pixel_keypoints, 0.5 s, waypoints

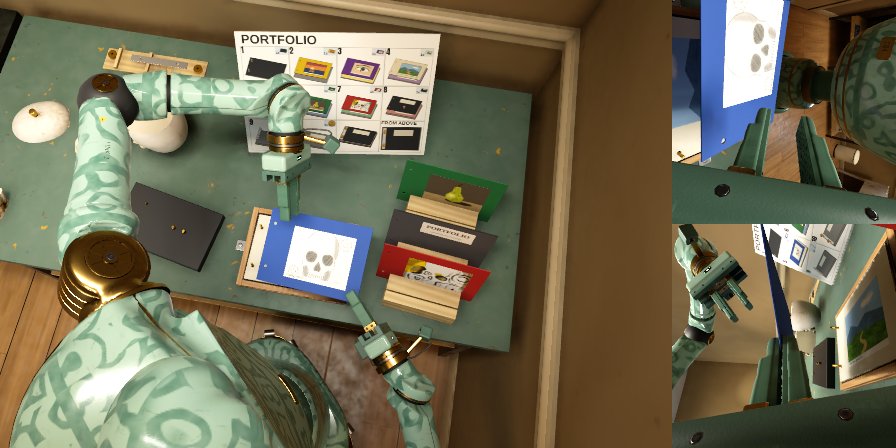R 33 144 1100, -52 -83 23, 23 12 97, 1. L -88 -24 1062, 1 93 36, -38 34 -86, 24. Base. Camera 2019, 0 -29 -96

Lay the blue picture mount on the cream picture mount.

R541660531508588551509590545 L427408518425493549439477539 B500500500
